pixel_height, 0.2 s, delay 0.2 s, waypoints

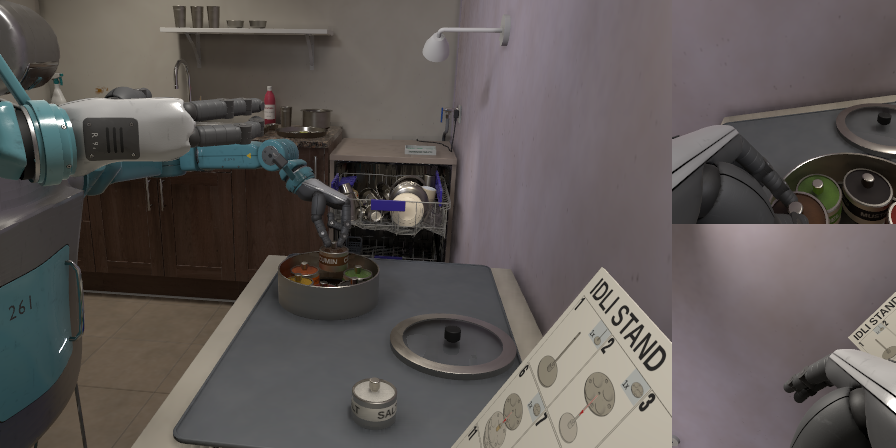R -134 48 559, 23 -9 97, 97 10 -22, 96, tips 15 -12 123, 21 106 124, 4 106 125. L 2 356 1074, 7 83 -55, -99 0 -13, 2, tips 15 -35 124, 16 -58 126, 7 -45 63. Camera 456, 0 29 96, 100 -2 0

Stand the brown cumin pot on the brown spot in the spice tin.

R196104407500500500500 L333256065500500500498t501492498i501509497m500500500
